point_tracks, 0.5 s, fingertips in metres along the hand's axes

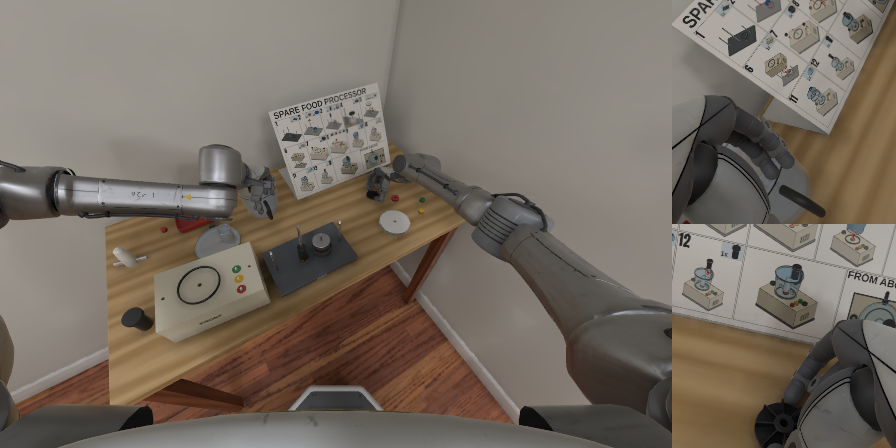R 132 -111 948, -38 67 64, -36 -74 57, 23, tips 15 22 122, 17 75 123, 7 47 70, -11 45 62. L -201 -68 731, -1 62 78, -10 78 -62, 58, tips 13 -14 134, 26 -88 136, 7 -88 136, -11 -43 71. Base. Head 0 52. Camera 685, 0 -62 -79
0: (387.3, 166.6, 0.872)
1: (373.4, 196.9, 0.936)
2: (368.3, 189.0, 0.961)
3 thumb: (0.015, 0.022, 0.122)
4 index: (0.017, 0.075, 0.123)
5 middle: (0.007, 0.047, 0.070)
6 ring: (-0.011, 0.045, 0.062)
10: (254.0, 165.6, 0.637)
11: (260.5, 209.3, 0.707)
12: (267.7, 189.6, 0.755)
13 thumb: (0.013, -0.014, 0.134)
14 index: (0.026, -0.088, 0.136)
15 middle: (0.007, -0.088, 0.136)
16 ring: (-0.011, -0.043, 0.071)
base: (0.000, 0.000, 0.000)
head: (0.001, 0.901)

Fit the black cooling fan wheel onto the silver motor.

0: (387.6, 166.6, 0.870)
1: (372.7, 195.6, 0.939)
2: (369.4, 190.4, 0.955)
3 thumb: (0.015, 0.030, 0.120)
4 index: (0.018, 0.068, 0.121)
5 middle: (0.007, 0.048, 0.068)
6 ring: (-0.011, 0.046, 0.061)
10: (254.0, 165.5, 0.637)
11: (260.5, 209.3, 0.708)
12: (267.7, 189.5, 0.756)
13 thumb: (0.012, -0.014, 0.134)
16 ring: (-0.011, -0.044, 0.071)
